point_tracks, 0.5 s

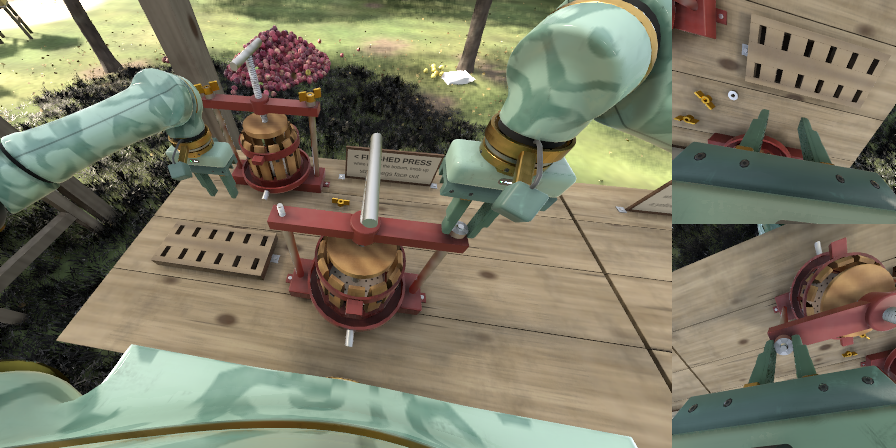R 180 3 331, 0 60 80, -97 -18 13, 23. L -265 -77 538, 1 59 81, -99 -10 9, 42. Base. Head 9 54. Camera 1369, 0 -59 -81
0: (510.4, 155.7, 0.235)
1: (475.4, 227.9, 0.328)
2: (443.9, 222.5, 0.334)
10: (196.2, 146.2, 0.441)
11: (209.5, 188.8, 0.541)
12: (234.4, 191.2, 0.535)
base: (0.000, 0.000, 0.000)
head: (0.152, 0.941)

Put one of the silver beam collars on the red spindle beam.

0: (505.7, 162.4, 0.242)
1: (464.3, 229.8, 0.336)
2: (450.1, 227.4, 0.339)
10: (196.2, 146.2, 0.441)
11: (209.5, 188.8, 0.541)
12: (234.4, 191.3, 0.535)
head: (0.149, 0.942)
